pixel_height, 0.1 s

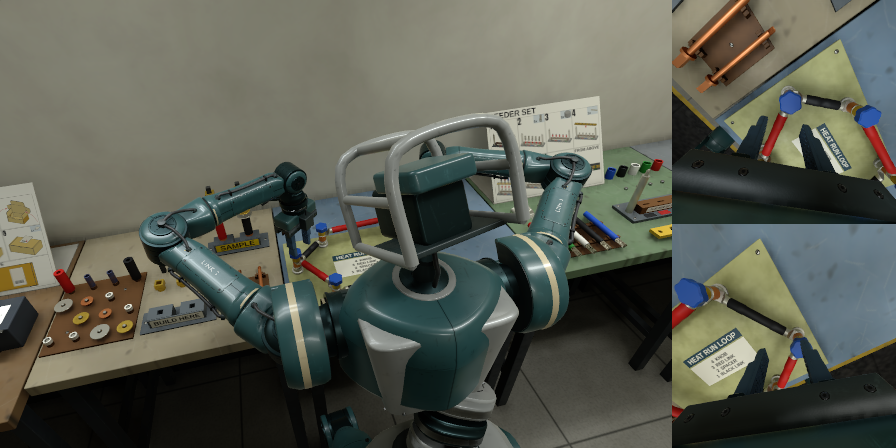R 206 696 872, 0 100 0, 99 0 -10, 45. L -134 695 800, 0 100 0, 57 0 82, 45. Base. Camera 822, -3 62 79, 100 6 0

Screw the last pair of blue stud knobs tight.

R418219125500445499500 L304248126499442500500 B500500500
